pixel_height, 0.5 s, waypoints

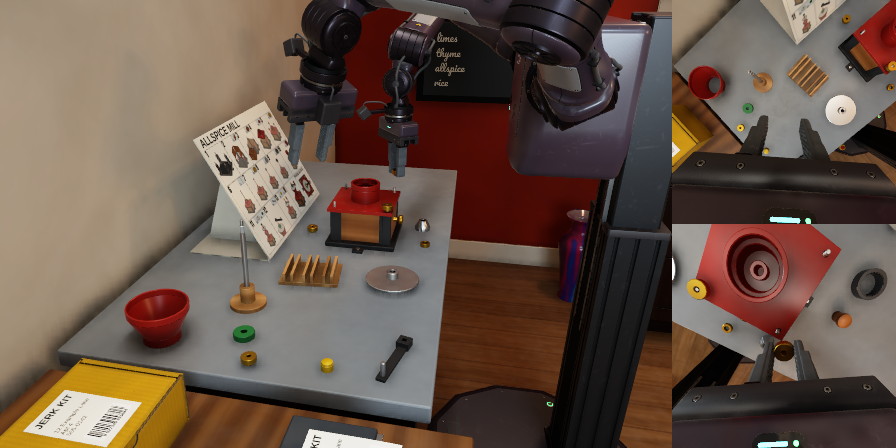R 142 407 1259, 1 100 0, -39 0 92, 25. L -48 250 861, -20 95 24, 86 5 51, 40. Base. Camera 553, 0 40 92, 100 1 0

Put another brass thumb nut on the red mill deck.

R394176130499483500475 L307153303 B500500500
